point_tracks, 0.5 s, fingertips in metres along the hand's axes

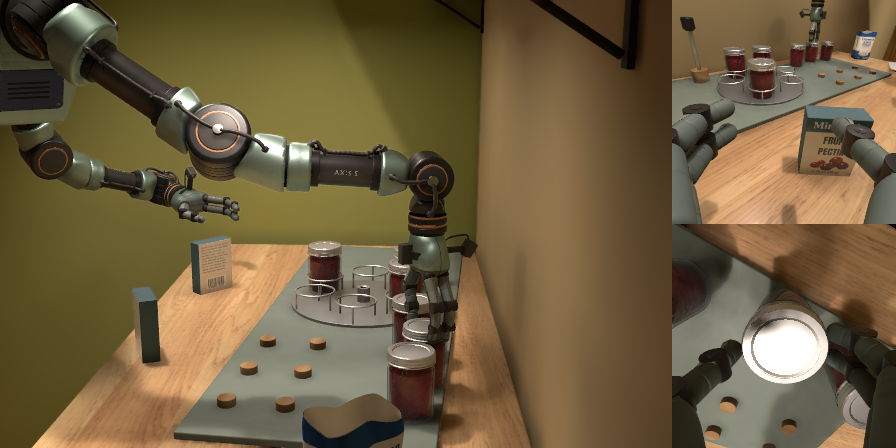R 140 156 1393, 0 97 23, 37 21 -90, 68, tips 0 -43 145, 12 42 147, -12 42 147. L -271 -20 2028, 67 28 -68, -74 16 -66, 79, tips 0 49 146, 12 -47 146, -12 -47 147. Base. Camera 587, -1 -97 -23
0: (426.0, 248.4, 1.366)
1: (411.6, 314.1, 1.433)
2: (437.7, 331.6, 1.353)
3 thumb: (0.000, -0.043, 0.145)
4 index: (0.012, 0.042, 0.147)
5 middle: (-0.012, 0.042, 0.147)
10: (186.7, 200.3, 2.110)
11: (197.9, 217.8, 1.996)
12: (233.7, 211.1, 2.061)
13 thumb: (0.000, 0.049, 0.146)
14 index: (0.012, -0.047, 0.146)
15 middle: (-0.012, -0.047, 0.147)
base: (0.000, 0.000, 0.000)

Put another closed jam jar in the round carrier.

0: (425.8, 248.0, 1.366)
1: (414.0, 315.5, 1.425)
2: (434.6, 329.3, 1.362)
3 thumb: (0.000, -0.017, 0.140)
4 index: (0.012, 0.021, 0.144)
5 middle: (-0.012, 0.021, 0.144)
10: (186.7, 200.3, 2.110)
11: (197.8, 217.7, 1.995)
12: (233.8, 211.1, 2.061)
14 index: (0.012, -0.048, 0.146)
15 middle: (-0.012, -0.048, 0.146)
